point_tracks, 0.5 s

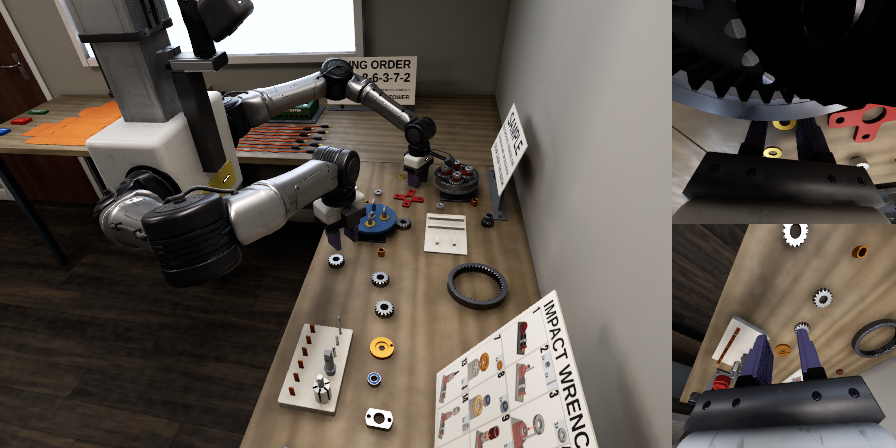R 14 29 861, 9 79 61, 82 -40 41, 32. L 270 -144 1325, 8 79 61, -68 49 -55, 36. Base. Camera 727, -8 -79 -61
0: (337.0, 189.7, 0.787)
1: (331.6, 241.7, 0.850)
2: (351.4, 231.7, 0.871)
10: (418.6, 146.3, 1.252)
11: (412.0, 183.0, 1.310)
12: (421.5, 175.7, 1.341)
base: (0.000, 0.000, 0.000)

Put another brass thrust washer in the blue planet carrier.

0: (337.0, 189.7, 0.788)
1: (331.6, 241.7, 0.850)
2: (351.4, 231.6, 0.871)
10: (418.6, 146.4, 1.253)
11: (413.6, 181.7, 1.315)
12: (419.9, 176.9, 1.336)
